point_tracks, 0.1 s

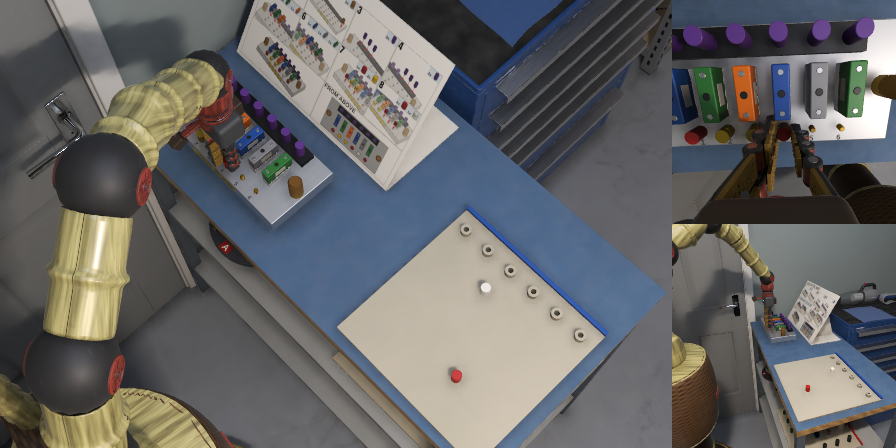R -196 -119 1798, 3 40 92, 68 66 -31, 16. Camera 1658, -3 -40 -92
0: (217.5, 124.9, 1.688)
1: (220.3, 151.1, 1.803)
2: (233.0, 163.7, 1.792)

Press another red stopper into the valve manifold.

0: (217.5, 124.3, 1.686)
1: (218.4, 148.6, 1.803)
2: (234.8, 165.0, 1.789)
